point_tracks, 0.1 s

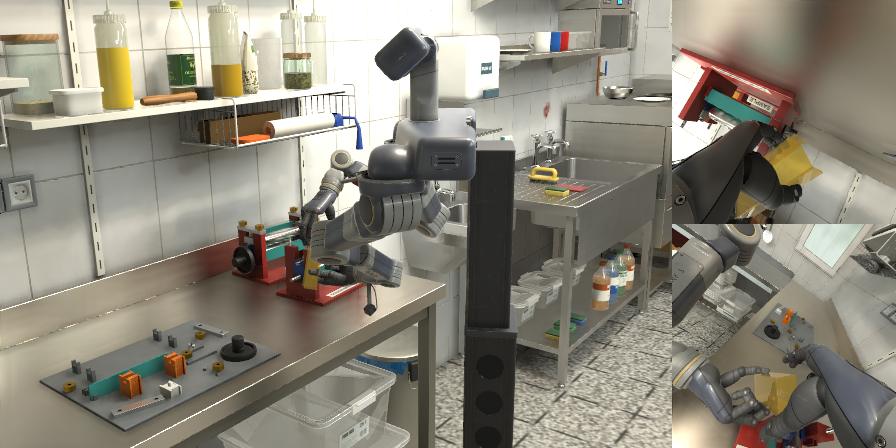R -42 41 2008, 3 99 10, -67 9 -74, 96, tips 15 -9 124, 23 102 125, 6 103 125, -10 40 66, -21 39 60. L -63 141 2002, -99 -14 5, -1 -23 -97, 53, tips 16 -12 124, 24 -80 125, 6 -79 125, -10 -43 56, -22 -41 51. Base. Camera 768, -3 -97 -26
0: (318.7, 195.2, 1.996)
1: (333.9, 235.5, 2.051)
2: (305.8, 240.0, 1.965)
3: (0.015, -0.009, 0.124)
4: (0.023, 0.102, 0.125)
5: (0.006, 0.103, 0.125)
6: (-0.010, 0.040, 0.066)
7: (-0.021, 0.039, 0.060)
10: (354.9, 279.4, 1.996)
11: (312.2, 271.1, 1.966)
12: (313.3, 275.3, 2.037)
13: (0.016, -0.012, 0.124)
14: (0.024, -0.080, 0.125)
15: (0.006, -0.079, 0.125)
16: (-0.010, -0.043, 0.056)
17: (-0.022, -0.041, 0.051)
base: (0.000, 0.000, 0.000)

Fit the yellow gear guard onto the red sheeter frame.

0: (318.4, 195.2, 1.995)
1: (333.7, 235.5, 2.050)
2: (305.5, 240.0, 1.964)
3: (0.016, -0.008, 0.125)
5: (0.006, 0.102, 0.125)
10: (354.8, 279.3, 1.997)
11: (312.2, 271.4, 1.974)
12: (313.1, 274.8, 2.030)
13: (0.013, -0.036, 0.120)
14: (0.023, -0.069, 0.124)
15: (0.006, -0.070, 0.123)
16: (-0.011, -0.042, 0.056)
17: (-0.021, -0.041, 0.052)
